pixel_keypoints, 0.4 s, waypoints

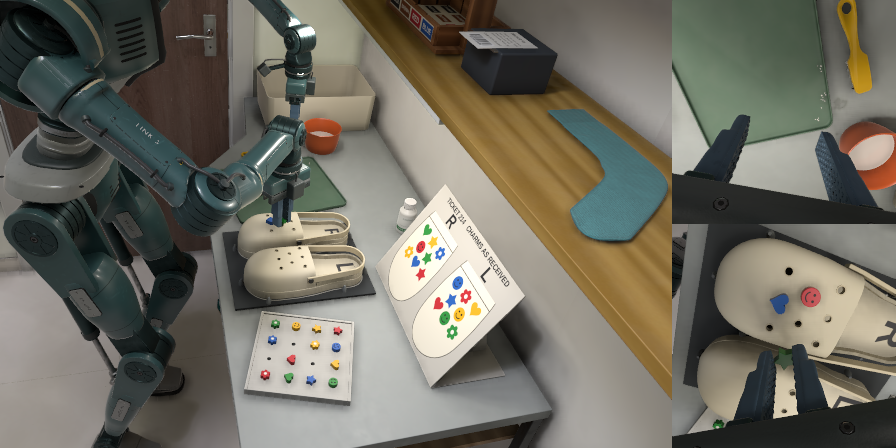R -117 -12 1229, -11 79 61, 67 -39 63, 16. L -106 -271 1460, -10 78 62, 3 -62 79, 60. Base. Camera 868, 10 -79 -61

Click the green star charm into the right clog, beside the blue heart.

R448411516442483520449477511 L461277500
